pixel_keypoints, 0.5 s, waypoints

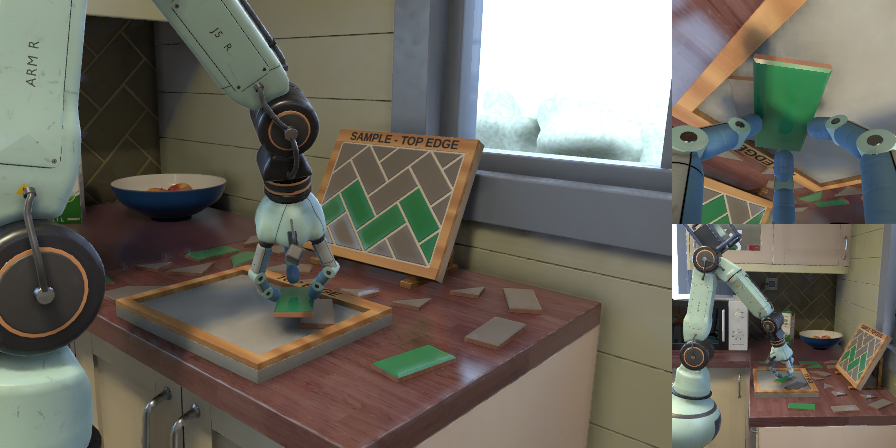R -59 85 896, 1 84 55, -92 -20 33, 36, tips 0 -30 147, 23 18 147, -17 9 144. Base. Camera 359, 1 -98 -22

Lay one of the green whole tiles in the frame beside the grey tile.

R437493492454605496427596488t500507498i494492497m500500500 B500500500
